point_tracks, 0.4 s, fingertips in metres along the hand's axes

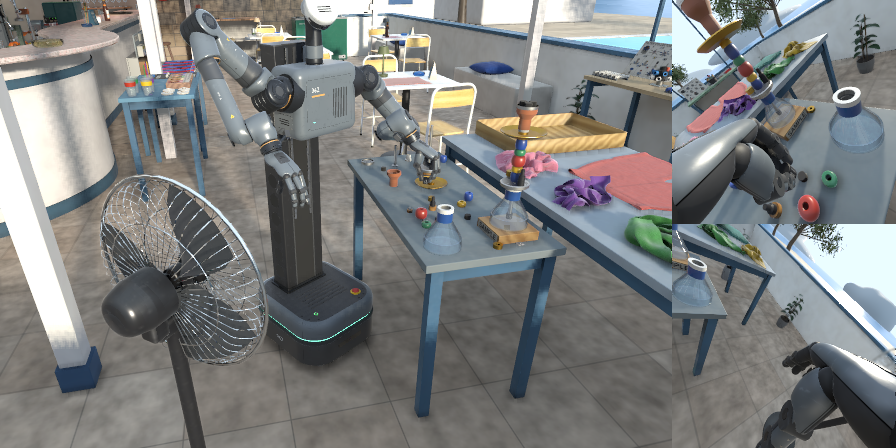R -133 -84 1406, 1 89 45, 68 32 -66, 96, tips 17 -13 122, 29 106 123, 6 107 125, -18 107 121. L 318 -165 1681, -1 93 38, -96 -11 24, 10, tips 16 -35 123, 25 -62 125, 6 -61 125, -14 -43 56. Base. Camera 1492, -1 -89 -45
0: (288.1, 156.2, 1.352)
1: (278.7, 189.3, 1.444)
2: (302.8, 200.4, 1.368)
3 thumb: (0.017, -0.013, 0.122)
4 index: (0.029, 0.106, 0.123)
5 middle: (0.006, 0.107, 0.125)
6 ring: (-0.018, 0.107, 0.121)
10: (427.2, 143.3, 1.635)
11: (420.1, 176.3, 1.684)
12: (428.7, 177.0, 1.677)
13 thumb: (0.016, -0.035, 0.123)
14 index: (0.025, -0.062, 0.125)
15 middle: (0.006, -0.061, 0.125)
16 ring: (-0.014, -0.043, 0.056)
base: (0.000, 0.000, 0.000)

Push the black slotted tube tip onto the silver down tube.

0: (288.1, 156.2, 1.352)
1: (278.7, 189.4, 1.444)
2: (302.8, 200.4, 1.368)
10: (427.3, 143.3, 1.635)
11: (421.6, 176.5, 1.683)
12: (427.2, 176.9, 1.678)
13 thumb: (0.022, -0.070, 0.106)
14 index: (0.023, -0.041, 0.117)
15 middle: (0.006, -0.043, 0.115)
16 ring: (-0.013, -0.042, 0.056)
base: (0.000, 0.000, 0.028)
